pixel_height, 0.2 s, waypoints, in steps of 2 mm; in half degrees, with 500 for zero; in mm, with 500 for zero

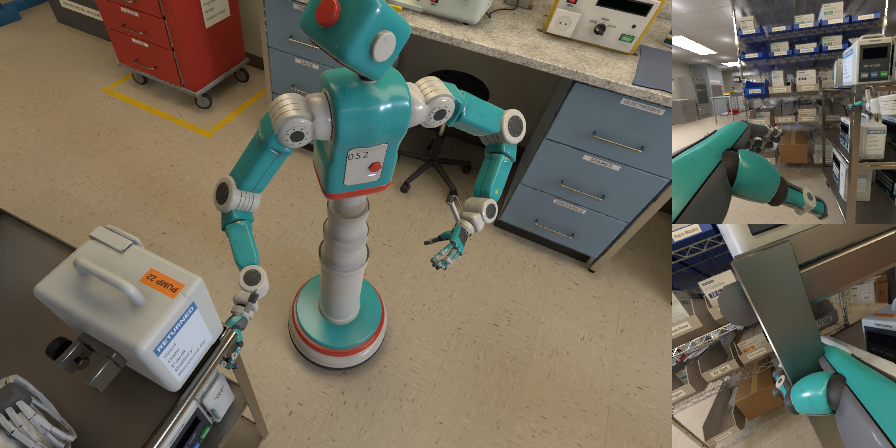R -157 739 273, 38 24 -89, -92 0 -39, 0, tips 12 38 75, 14 40 80, 3 29 82, -8 34 80, -18 43 72. L 245 720 528, -84 51 -20, 0 36 93, 63, tips 10 8 81, 14 -69 82, 3 -70 83, -8 -70 80, -19 -69 68. Camera 1563, 3 77 64, 100 -4 0

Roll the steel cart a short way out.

R242363412501502501500t505524478i499489495m503486490r500496498l501498499 L429251421500500500500
